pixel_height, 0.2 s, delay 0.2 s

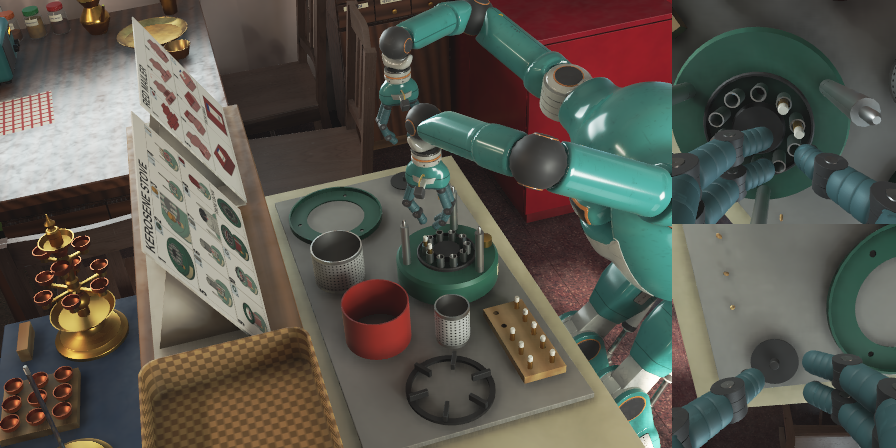R 43 1045 1731, -1 100 0, -98 0 -19, 25, tips 0 -22 146, 12 20 147, -12 20 147. L 83 1072 1426, 1 100 0, -94 0 35, 13, tips 0 16 145, 12 -15 147, -12 -13 146. Base. Camera 1245, -6 60 80, 99 11 0

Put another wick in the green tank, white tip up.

R401133200500500500501t500500500i500500500m500500500 L459245159500545500501t500499500i500500500m500499501 B500500500
